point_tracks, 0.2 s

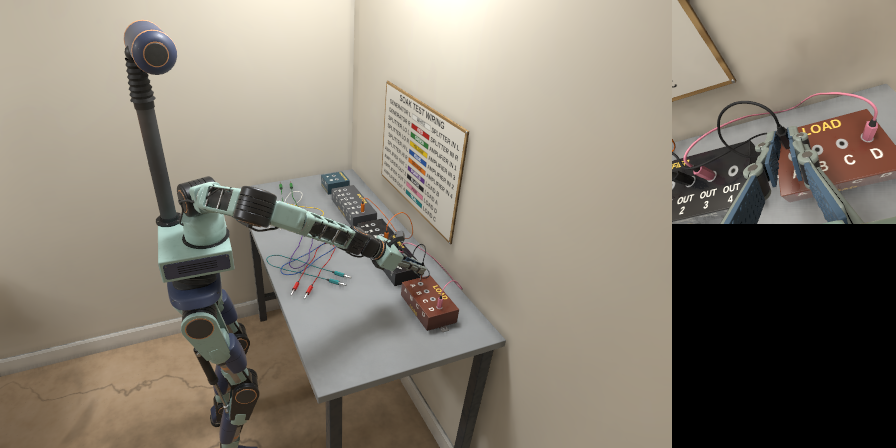R 268 140 1575, 76 33 56, 35 52 -78, 14. Base. Camera 1098, 0 -84 -54
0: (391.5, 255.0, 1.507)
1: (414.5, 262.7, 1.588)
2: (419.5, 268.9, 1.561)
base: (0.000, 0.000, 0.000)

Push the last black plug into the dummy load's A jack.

0: (391.3, 256.8, 1.512)
1: (415.2, 265.6, 1.587)
2: (418.1, 269.2, 1.572)
